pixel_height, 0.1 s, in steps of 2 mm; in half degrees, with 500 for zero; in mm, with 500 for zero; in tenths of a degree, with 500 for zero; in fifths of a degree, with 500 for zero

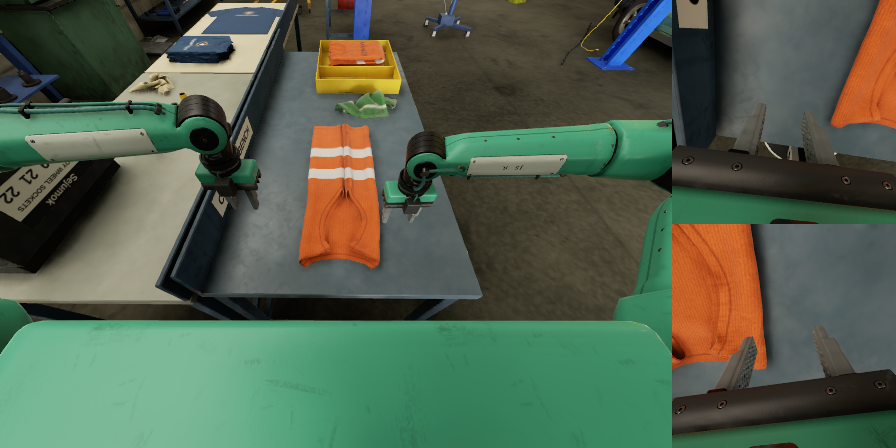R 168 493 352, -2 100 2, 100 2 5, 61. L -221 425 345, -1 100 1, 100 1 -1, 38. Base. Head 0 56. Camera 1397, 0 83 56, 100 0 0

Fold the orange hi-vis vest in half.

R394219451507502501478 L253207482508500498500 B500500500
